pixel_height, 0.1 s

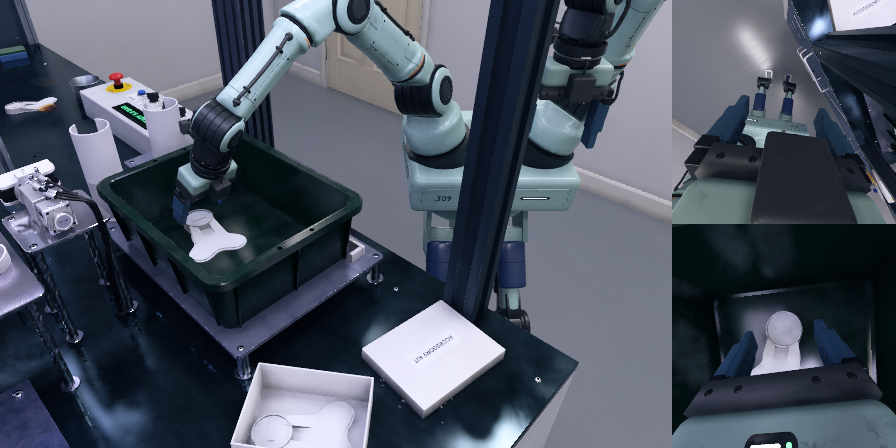R -265 569 825, -34 89 30, 66 0 75, 80. L 341 383 738, 0 100 0, -100 0 1, 94. Camera 679, 0 60 80, 100 1 0

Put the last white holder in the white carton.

R199206108500500500500 L554137296
